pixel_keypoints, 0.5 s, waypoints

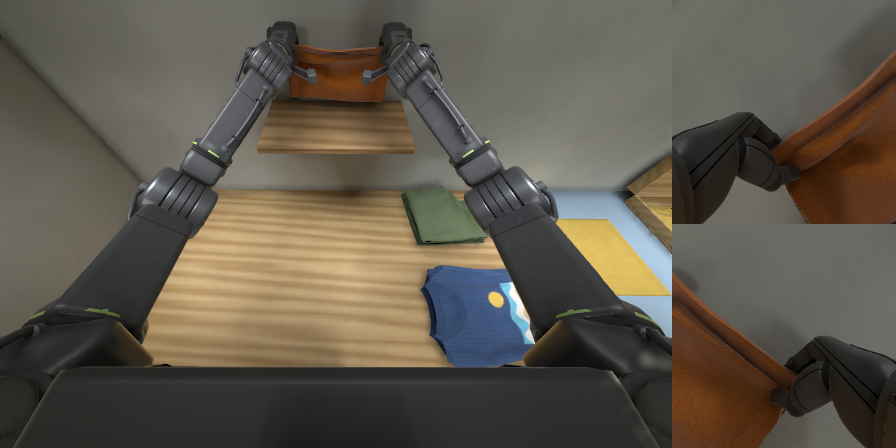R 117 -430 564, -5 -29 96, -4 -95 -29, 4, tips 13 29 103, 19 44 106, 6 45 108, -11 38 102, -23 74 92. L -102 -431 564, 6 -29 96, -5 95 29, 5, tips 13 -26 105, 17 -44 106, 5 -43 106, -10 -39 102, -23 -74 92. Base. Head 0 55. Camera 792, 0 -57 -82

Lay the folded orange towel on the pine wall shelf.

R556287554543330547543320557t504526488i497481491m498487493r500500500l501500500 L448287555460329547461319558t503469486i499519491m500509495r501504498l500500500 B500500500
